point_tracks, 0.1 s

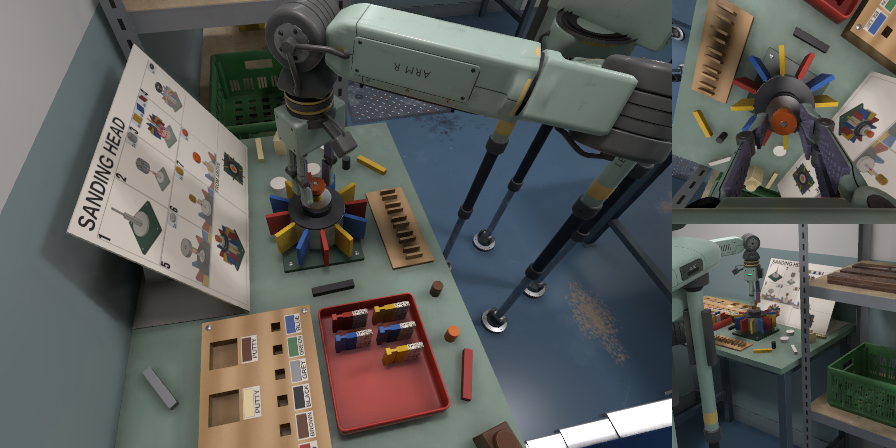R -34 -69 609, 0 60 80, -78 50 -38, 40. Base. Camera 1392, 0 -61 -79
0: (310.0, 120.9, 0.514)
1: (328.3, 172.7, 0.621)
2: (299.4, 189.4, 0.598)
base: (0.000, 0.000, 0.000)

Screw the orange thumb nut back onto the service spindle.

0: (310.2, 121.0, 0.514)
1: (325.3, 170.7, 0.624)
2: (302.3, 191.7, 0.595)
